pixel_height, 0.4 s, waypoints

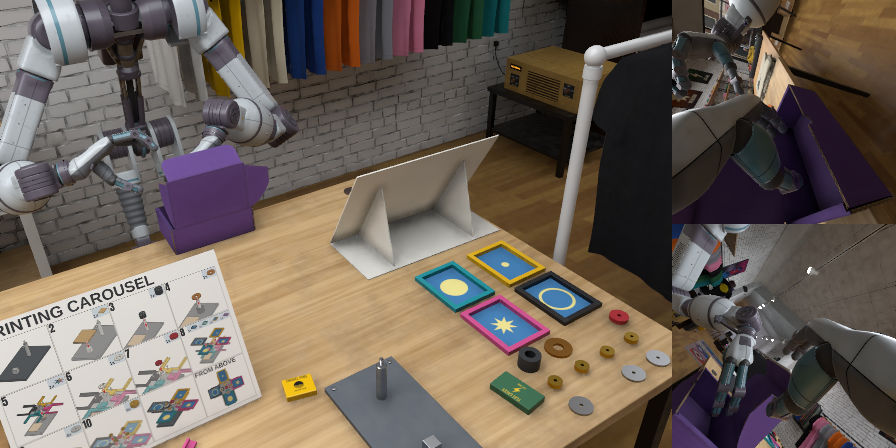R -520 679 1424, 90 43 4, 37 -81 46, 92, tips 21 3 153, 30 116 155, 6 116 155. L -387 813 1485, 31 79 -53, 84 4 55, 82, tips 25 -8 154, 32 -109 155, 6 -111 155. Base. Camera 907, -2 52 85, 100 4 0

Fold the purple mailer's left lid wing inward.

R140163227476496524492t500506500i500494500m500495500 L220175142504528501513t497508499i498493499m500496500 B500500500
